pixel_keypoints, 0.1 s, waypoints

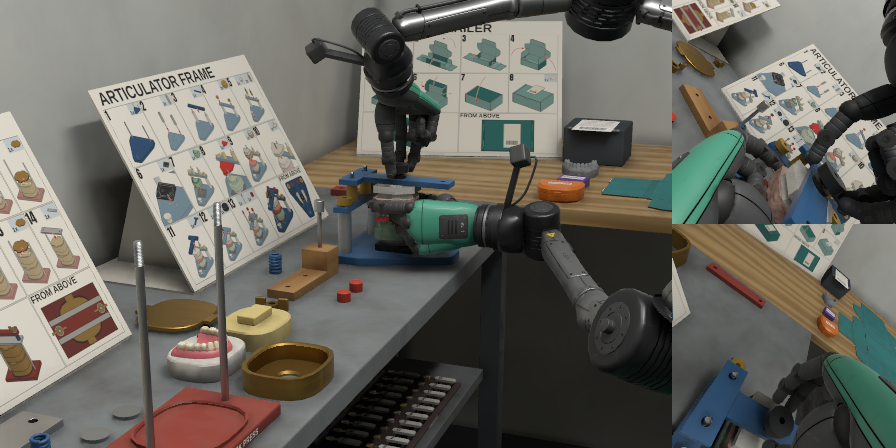R 89 -86 1580, 1 96 28, 45 -25 86, 34, tips 15 22 124, 24 71 125, 6 71 125, -10 42 58, -22 41 52. L 89 -33 1585, -49 -22 84, 87 -14 47, 43, tips 14 -8 125, 14 -86 125, 6 -45 63, -10 -43 56, -22 -42 51. Base. Camera 479, -1 -96 -27

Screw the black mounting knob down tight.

R562285500562416496560402503t500499500i500501500m500501500r500499506l501499505 L608492500575461498547467502t504481499i502519499m500500500r500500500l501501501 B500500500
